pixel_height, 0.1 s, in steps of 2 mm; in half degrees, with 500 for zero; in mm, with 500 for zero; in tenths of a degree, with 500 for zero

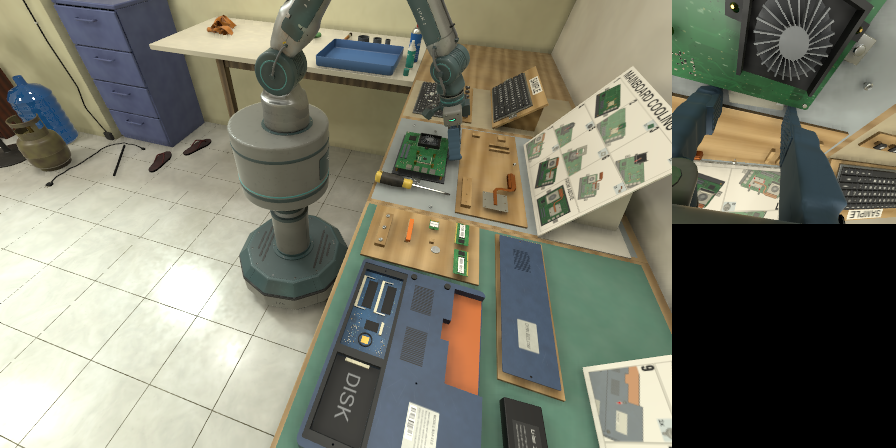R 382 515 863, 35 93 7, 22 -15 96, 70. Base. Camera 1360, 1 72 70, 100 -2 0

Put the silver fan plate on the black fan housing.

R454142421500500500499 B500500500
